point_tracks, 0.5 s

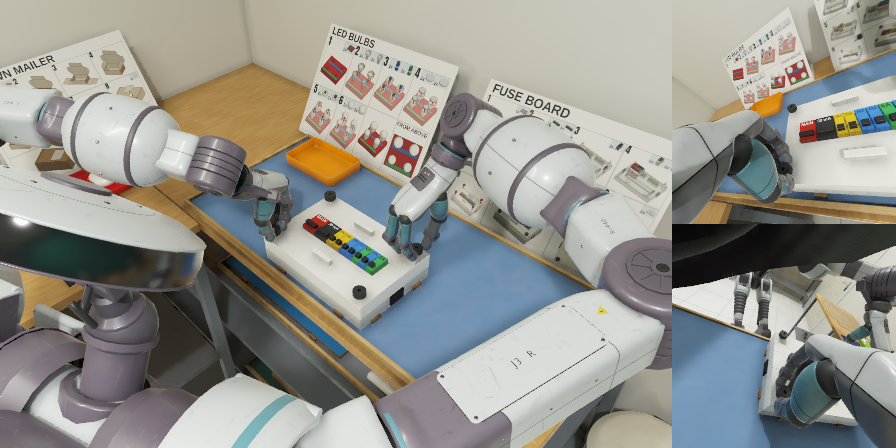R 156 41 1061, 8 76 65, -90 33 -28, 15, tips 22 41 152, 33 77 154, 8 76 153. L -126 7 1125, 4 76 65, -35 62 -70, 15, tips 22 -40 153, 33 -75 154, 9 -75 154. Camera 824, -6 -76 -65
0: (418.2, 194.6, 0.983)
1: (424.8, 241.4, 1.066)
2: (408.8, 247.6, 1.056)
3: (0.022, 0.041, 0.152)
4: (0.033, 0.077, 0.154)
5: (0.008, 0.076, 0.153)
10: (265.6, 178.4, 1.047)
11: (268.9, 232.1, 1.113)
12: (276.3, 221.2, 1.138)
13: (0.022, -0.040, 0.153)
14: (0.033, -0.075, 0.154)
15: (0.009, -0.075, 0.154)

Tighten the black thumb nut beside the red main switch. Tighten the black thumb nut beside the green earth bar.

0: (418.0, 194.7, 0.982)
1: (420.6, 246.3, 1.056)
2: (410.8, 242.9, 1.064)
3: (0.023, 0.056, 0.148)
4: (0.032, 0.070, 0.152)
5: (0.008, 0.071, 0.151)
10: (264.6, 177.7, 1.047)
11: (268.1, 227.1, 1.123)
12: (277.7, 224.1, 1.129)
13: (0.023, -0.055, 0.148)
14: (0.032, -0.069, 0.152)
15: (0.009, -0.069, 0.151)
